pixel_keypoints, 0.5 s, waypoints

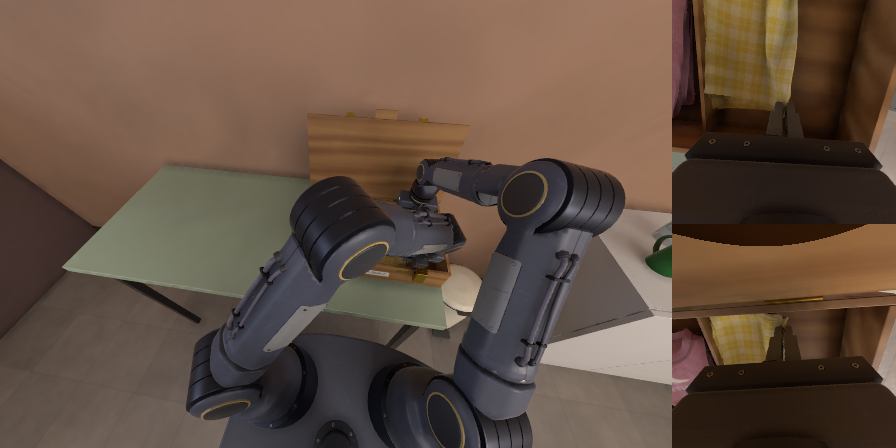R 241 -13 769, -6 54 84, 99 17 -3, 2. L 217 102 677, -4 37 93, 99 16 -2, 4. Base. Camera 651, 0 -62 -79

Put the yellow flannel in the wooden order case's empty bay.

R592470519572499517582502517 L598542524585558520575555519 B500500500
